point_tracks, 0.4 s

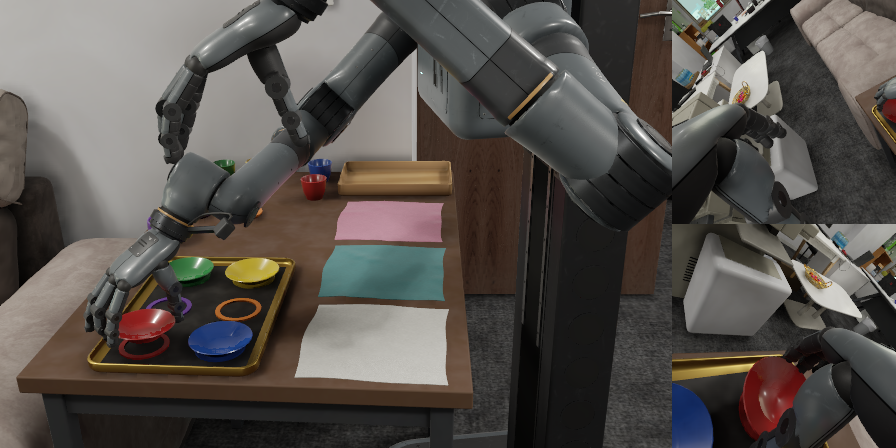R -281 145 1092, -2 92 40, -80 22 -56, 87, tips 19 -4 124, 29 101 124, 6 99 125, -19 115 118. L -95 -84 724, 4 92 38, 100 -7 7, 96, tips 17 13 122, 29 -106 123, 6 -107 125, -18 -107 121. Base. Camera 584, -4 -92 -38
0: (136.6, 248.1, 1.045)
1: (177.0, 311.4, 1.122)
2: (108.1, 333.3, 1.062)
3: (0.019, -0.004, 0.124)
4: (0.029, 0.101, 0.124)
5: (0.006, 0.099, 0.125)
6: (-0.019, 0.115, 0.118)
10: (225.3, 9.6, 0.679)
11: (296.7, 133.2, 0.728)
12: (177.0, 140.8, 0.720)
13: (0.017, 0.013, 0.122)
14: (0.029, -0.106, 0.123)
15: (0.006, -0.107, 0.125)
16: (-0.018, -0.107, 0.121)
base: (0.000, 0.000, 0.000)

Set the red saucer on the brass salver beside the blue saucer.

0: (137.3, 249.9, 1.046)
1: (173.0, 314.7, 1.119)
2: (113.9, 333.4, 1.067)
3: (0.020, 0.002, 0.125)
4: (0.028, 0.098, 0.124)
5: (0.006, 0.097, 0.125)
10: (225.4, 9.8, 0.679)
11: (296.9, 133.4, 0.729)
12: (177.2, 141.0, 0.721)
